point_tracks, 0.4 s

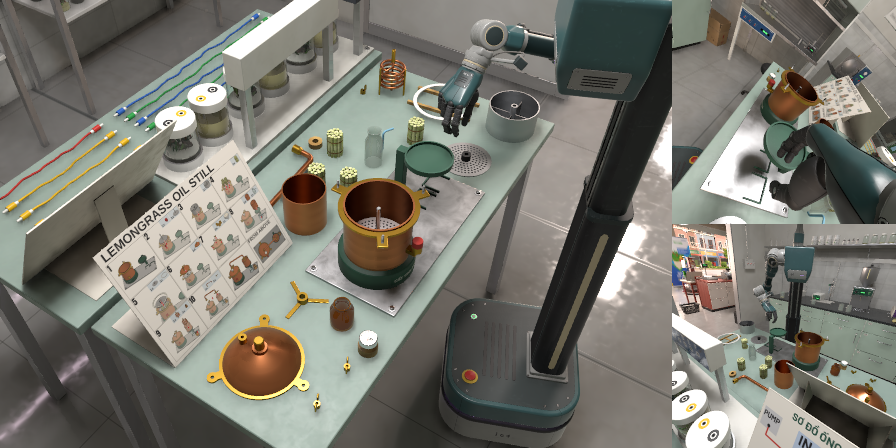R 300 -239 1657, 1 71 70, -66 53 -53, 33, tips 15 23 124, 23 71 125, 6 71 125, -10 40 66, -22 39 60. Base. Camera 1250, -1 -69 -73
0: (464.2, 82.8, 1.573)
1: (464.2, 120.1, 1.671)
2: (452.0, 130.0, 1.642)
3: (0.015, 0.023, 0.124)
4: (0.023, 0.071, 0.125)
5: (0.006, 0.071, 0.125)
6: (-0.010, 0.040, 0.066)
7: (-0.022, 0.039, 0.060)
base: (0.000, 0.000, 0.000)

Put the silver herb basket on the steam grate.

0: (465.8, 80.8, 1.576)
1: (465.9, 118.0, 1.675)
2: (453.6, 127.9, 1.646)
3: (0.015, 0.022, 0.124)
7: (-0.021, 0.039, 0.060)
